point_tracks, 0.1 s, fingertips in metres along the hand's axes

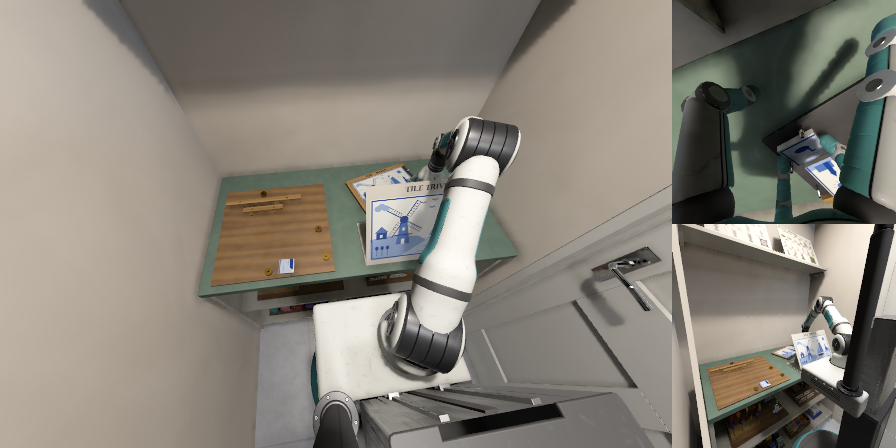R 385 -136 995, 0 56 83, -42 -76 50, 95, tips 0 -55 147, 113 -37 129, 33 45 146, -33 44 146, -113 -37 129. Base. Head -8 56. Camera 778, 0 -56 -83
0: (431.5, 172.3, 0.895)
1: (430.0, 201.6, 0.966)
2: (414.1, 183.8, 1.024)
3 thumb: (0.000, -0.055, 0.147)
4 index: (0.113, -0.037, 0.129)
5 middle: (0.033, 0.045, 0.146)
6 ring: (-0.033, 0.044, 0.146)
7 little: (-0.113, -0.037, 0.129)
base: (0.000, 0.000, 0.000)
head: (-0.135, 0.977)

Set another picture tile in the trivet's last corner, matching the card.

0: (431.8, 173.6, 0.896)
1: (430.4, 202.9, 0.965)
2: (414.2, 184.9, 1.025)
3 thumb: (0.000, -0.062, 0.147)
4 index: (0.112, -0.037, 0.129)
5 middle: (0.027, 0.049, 0.146)
6 ring: (-0.027, 0.049, 0.146)
7 little: (-0.113, -0.037, 0.130)
head: (-0.136, 0.977)
